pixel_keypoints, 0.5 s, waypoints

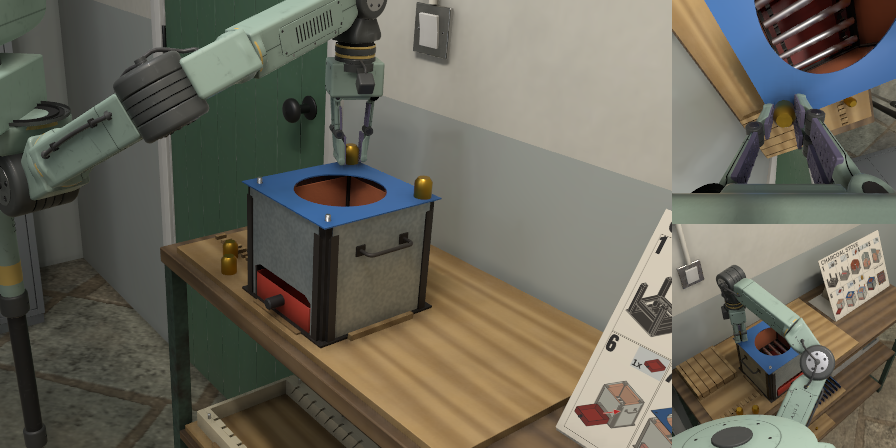R 25 -120 1264, -3 92 39, -98 5 -20, 25. Base. Camera 600, 4 -92 -39

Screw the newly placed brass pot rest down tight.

R517279500530392488497384512 B500500500
